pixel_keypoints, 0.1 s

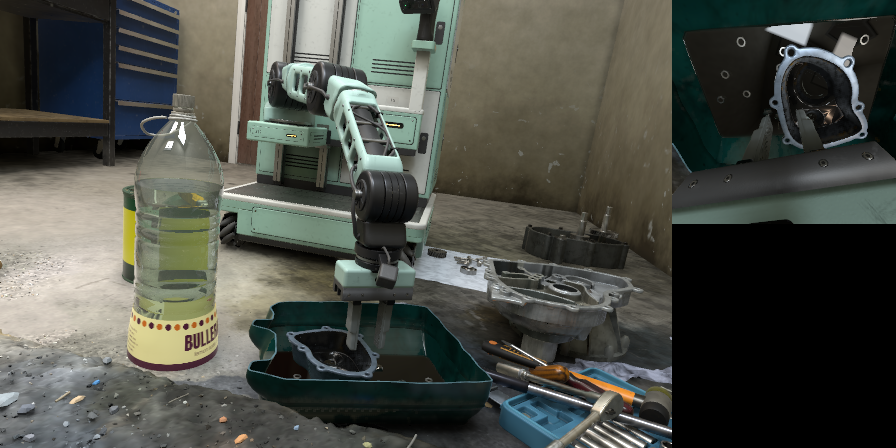R 46 177 726, -11 97 22, -95 -4 -31, 34. Camera 390, 11 -97 -22

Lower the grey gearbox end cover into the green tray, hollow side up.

R542514489548628490515629490
